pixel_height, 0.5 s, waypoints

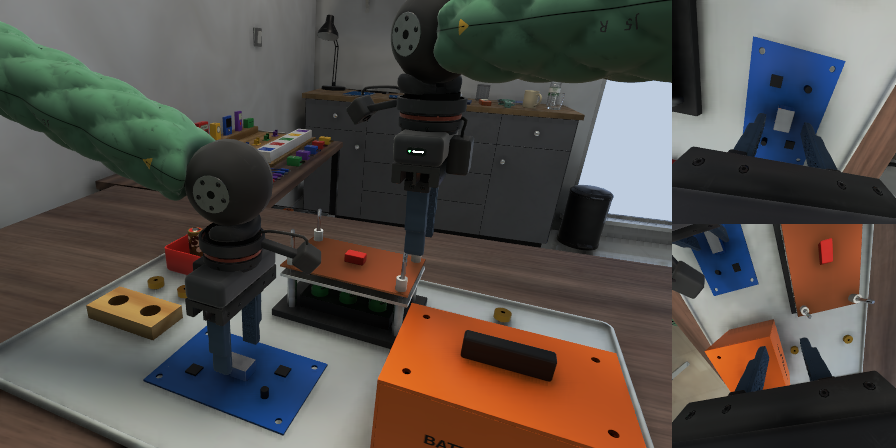R 105 193 451, 4 100 -1, 38 -1 93, 45. L -103 343 427, 0 100 0, -37 0 -93, 50. Camera 389, 2 38 92, 100 -5 0

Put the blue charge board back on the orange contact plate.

R511327164501499504500 L237348044
